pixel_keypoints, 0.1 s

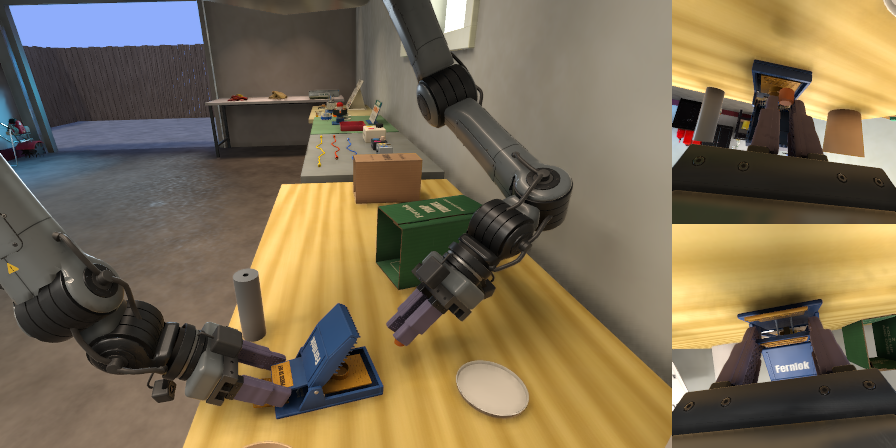R -86 226 521, 81 42 41, -24 -39 89, 53. L 99 160 538, -67 73 11, 28 38 -88, 15. Base. Camera 447, -3 -91 -40

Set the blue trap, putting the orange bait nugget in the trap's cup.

R364700508442763519438712501 L602582500550674508543655501 B500500500
